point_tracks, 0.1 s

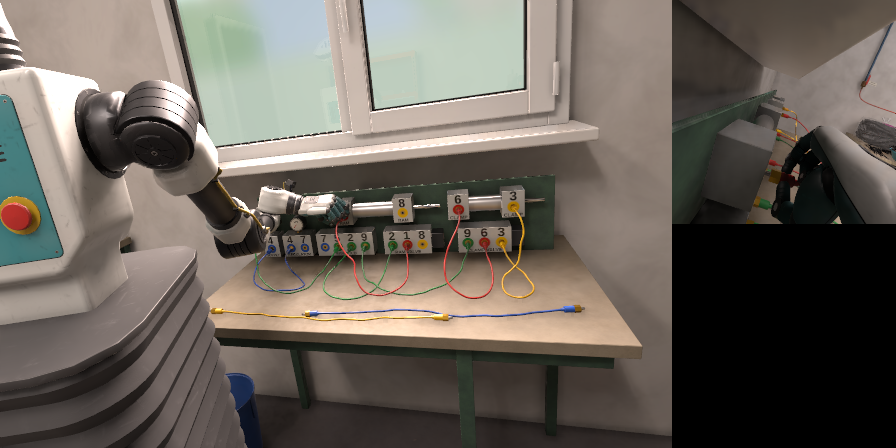R 24 -8 1163, 69 63 37, 71 -48 -51, 1, tips 16 34 106, 19 56 108, 7 45 63, -10 44 55, -22 42 50. Base. Camera 478, -14 -95 -29
0: (314.7, 193.9, 1.119)
1: (340.5, 221.8, 1.168)
2: (345.5, 218.5, 1.158)
3: (0.016, 0.034, 0.106)
4: (0.019, 0.056, 0.108)
5: (0.007, 0.045, 0.063)
6: (-0.010, 0.044, 0.055)
7: (-0.022, 0.042, 0.050)
base: (0.000, 0.000, 0.000)

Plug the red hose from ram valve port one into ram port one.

0: (314.5, 193.4, 1.123)
1: (340.5, 221.0, 1.172)
2: (345.2, 217.8, 1.161)
3: (0.022, 0.063, 0.085)
4: (0.026, 0.030, 0.086)
5: (0.007, 0.045, 0.062)
7: (-0.022, 0.042, 0.051)
